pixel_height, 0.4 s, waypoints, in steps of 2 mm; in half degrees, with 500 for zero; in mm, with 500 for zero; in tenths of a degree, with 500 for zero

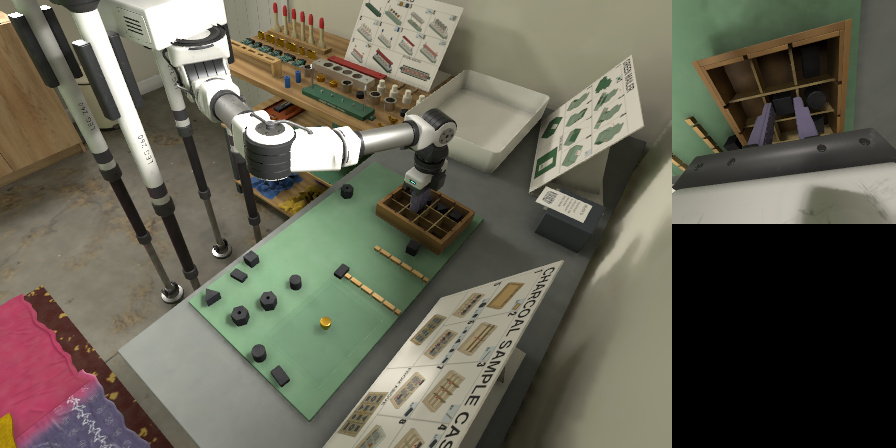R 224 677 720, 0 100 0, 69 0 72, 28. Base. Camera 1526, 1 72 69, 100 -2 0

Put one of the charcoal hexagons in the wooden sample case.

R414192441500503500500 B500500500
